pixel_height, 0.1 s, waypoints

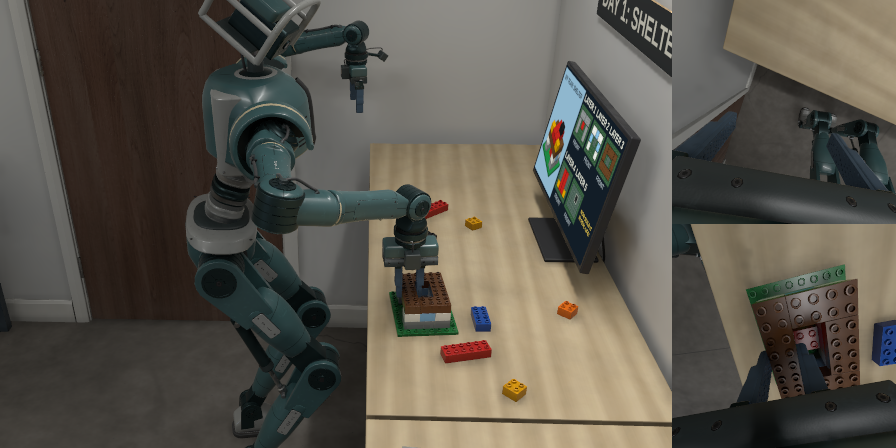R 146 871 1323, 1 100 0, 100 -1 5, 31. L 54 733 2144, 1 100 0, 13 0 -99, 110. Base. Camera 934, 0 47 88, 100 1 0

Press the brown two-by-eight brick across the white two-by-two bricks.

R408290060500501501470 L356101202500500501500 B500500500
